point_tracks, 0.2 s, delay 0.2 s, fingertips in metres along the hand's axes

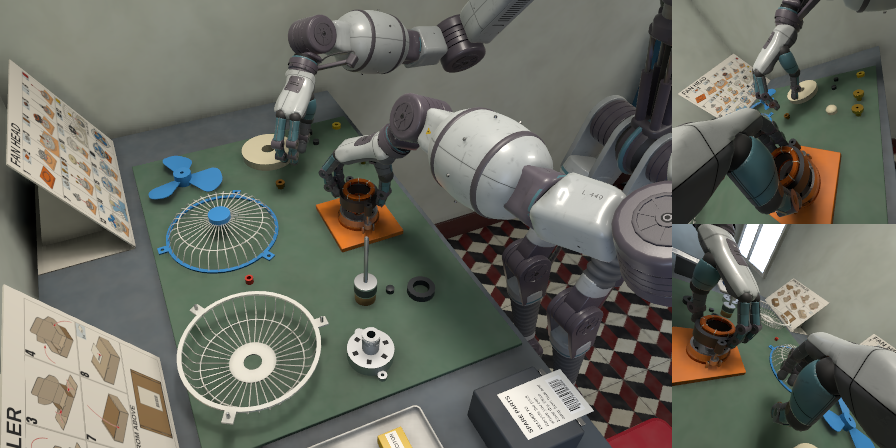R -89 -162 1269, -5 85 52, -39 46 -80, 40, tips 21 28 153, 33 88 155, 9 88 155. L 47 -66 1181, -1 71 70, 91 29 -29, 72, tips 21 -10 153, 34 -103 155, 9 -103 155. Base. Camera 844, -2 -73 -68
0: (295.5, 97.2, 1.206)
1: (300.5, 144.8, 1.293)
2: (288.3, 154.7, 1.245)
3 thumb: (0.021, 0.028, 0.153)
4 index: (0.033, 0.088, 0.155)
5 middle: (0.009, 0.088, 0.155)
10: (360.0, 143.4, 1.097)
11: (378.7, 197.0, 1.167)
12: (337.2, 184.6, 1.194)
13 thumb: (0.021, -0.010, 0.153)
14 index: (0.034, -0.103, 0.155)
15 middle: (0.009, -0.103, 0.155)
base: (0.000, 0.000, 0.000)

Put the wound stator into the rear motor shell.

0: (295.6, 97.0, 1.206)
1: (300.6, 144.6, 1.293)
2: (288.4, 154.5, 1.245)
3 thumb: (0.022, 0.027, 0.153)
5 middle: (0.009, 0.088, 0.154)
10: (359.9, 151.2, 1.109)
11: (375.0, 202.8, 1.182)
12: (340.5, 192.3, 1.204)
13 thumb: (0.022, -0.029, 0.152)
14 index: (0.033, -0.093, 0.154)
15 middle: (0.009, -0.095, 0.153)
